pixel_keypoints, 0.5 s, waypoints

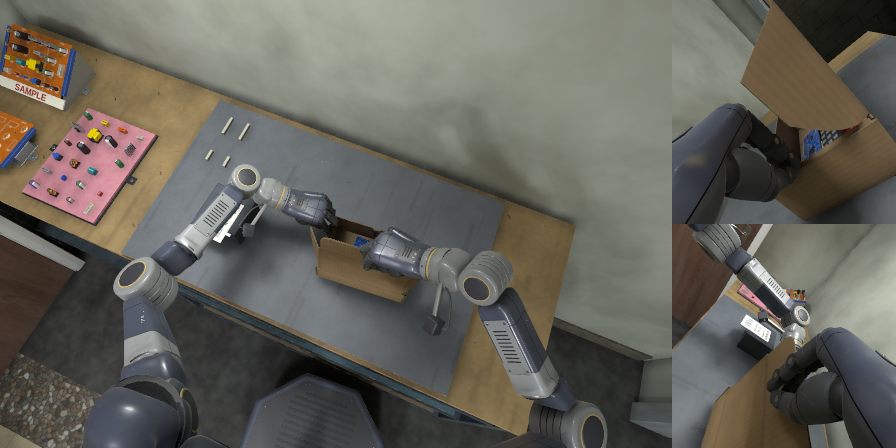R 71 78 841, -31 21 93, -83 -54 -15, 0, tips 15 42 124, 24 50 125, 6 50 125, -10 42 60, -22 40 54. L -20 12 1065, 47 41 78, -84 -7 54, 0, tips 14 -43 123, 23 -49 125, 6 -51 125, -10 -41 63, -22 -40 56. Base. Camera 1949, 0 -38 -93

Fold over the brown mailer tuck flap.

R571498544547520539540513539t500503499i499498499m500499499r500499499l500500500 L466477511488508510494509511t501496499i499502499m500505499r500500500l500500500 B500500500
